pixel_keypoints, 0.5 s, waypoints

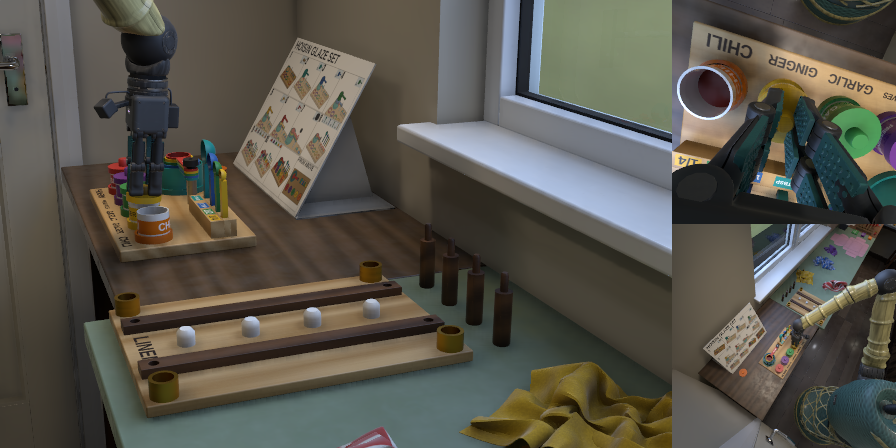R -312 -67 1552, -9 96 27, -35 -29 89, 14. Base. Camera 497, 0 -95 -30

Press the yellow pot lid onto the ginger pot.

R303332498310443502307437499 B500500500
